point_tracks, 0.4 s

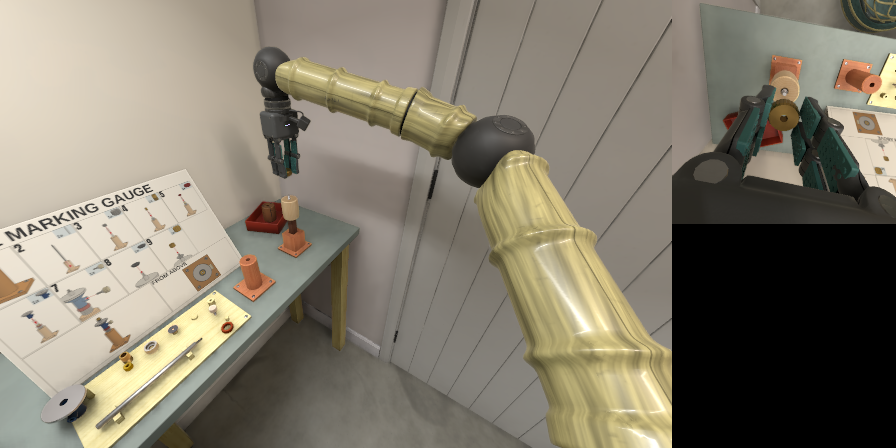R -142 -158 676, 0 82 57, -66 43 -62, 30. Base. Camera 536, 0 -83 -56
0: (278.9, 121.3, 0.608)
1: (291.4, 164.3, 0.692)
2: (277.3, 169.3, 0.661)
base: (0.000, 0.000, 0.000)

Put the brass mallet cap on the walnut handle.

0: (281.4, 138.6, 0.632)
1: (291.9, 178.7, 0.713)
2: (280.9, 183.1, 0.688)
